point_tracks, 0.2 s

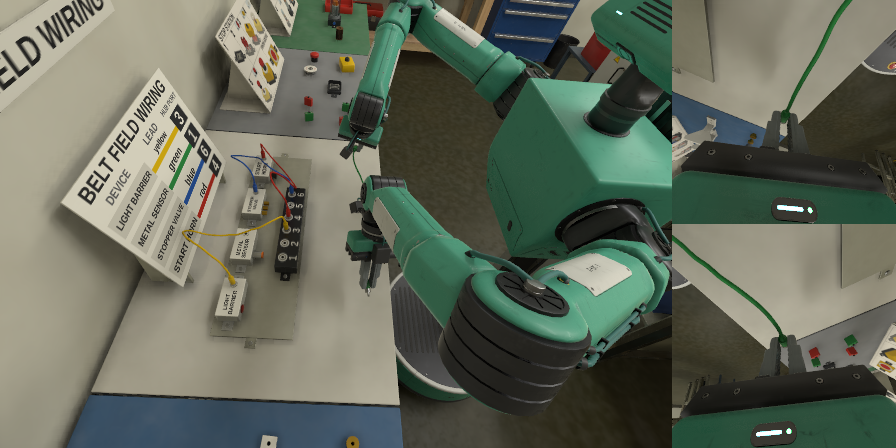R 60 -233 967, -6 17 98, -95 -32 0, 11. L 71 128 713, -10 89 44, 96 -3 29, 11. Base. Camera 1591, 7 -60 -79
0: (360.5, 127.2, 0.848)
1: (359.8, 147.2, 0.967)
2: (350.0, 143.9, 0.966)
10: (375.5, 233.4, 0.660)
11: (373.4, 280.3, 0.718)
12: (360.4, 281.4, 0.709)
base: (0.000, 0.000, 0.000)

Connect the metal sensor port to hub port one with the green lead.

0: (355.4, 120.1, 0.822)
1: (353.5, 145.3, 0.937)
2: (347.3, 142.5, 0.938)
10: (372.4, 231.0, 0.639)
11: (367.5, 275.7, 0.706)
12: (359.4, 277.4, 0.699)
